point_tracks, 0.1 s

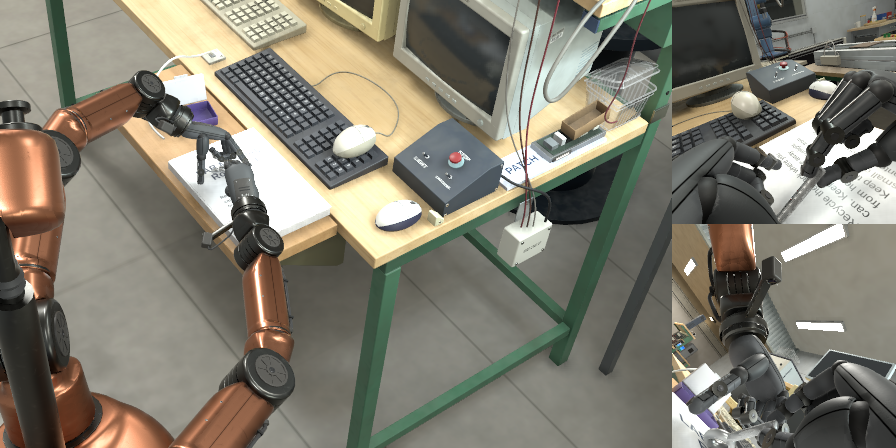R -206 -99 1954, -26 -24 93, -7 -96 -27, 0, tips 13 31 104, 14 47 105, 6 37 53, -8 36 47. L -217 -102 1987, 27 94 22, -90 33 -28, 60, tips 12 10 103, 13 -89 104, 5 -36 62, -8 -34 55. Camera 1399, 8 -70 -71
0: (238.3, 183.9, 1.842)
1: (228.0, 176.2, 1.957)
2: (227.0, 166.0, 1.952)
3: (0.013, 0.031, 0.104)
4: (0.014, 0.047, 0.105)
5: (0.006, 0.037, 0.053)
6: (-0.008, 0.036, 0.047)
10: (205.2, 111.3, 1.960)
11: (204.1, 176.9, 1.976)
12: (242.5, 164.1, 1.998)
13: (0.012, 0.010, 0.103)
14: (0.013, -0.089, 0.104)
15: (0.005, -0.036, 0.062)
16: (-0.008, -0.034, 0.055)

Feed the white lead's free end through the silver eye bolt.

3: (0.013, 0.038, 0.102)
4: (0.015, 0.040, 0.103)
5: (0.005, 0.037, 0.053)
10: (201.2, 100.0, 1.957)
11: (204.5, 164.4, 1.975)
12: (234.6, 154.4, 1.993)
13: (0.012, -0.003, 0.104)
14: (0.013, -0.076, 0.105)
